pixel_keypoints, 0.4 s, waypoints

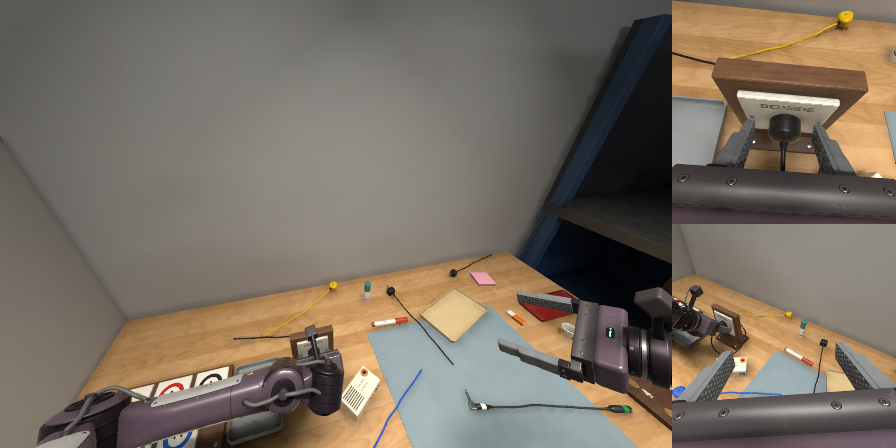R 325 173 402, -60 2 80, 69 -50 53, 110. L -59 364 616, -18 28 94, 97 -12 22, 62. Base. Camera 1526, 0 -87 -49

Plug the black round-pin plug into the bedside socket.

R788685501669685502688606501 L486725443495695455465706454 B500501500
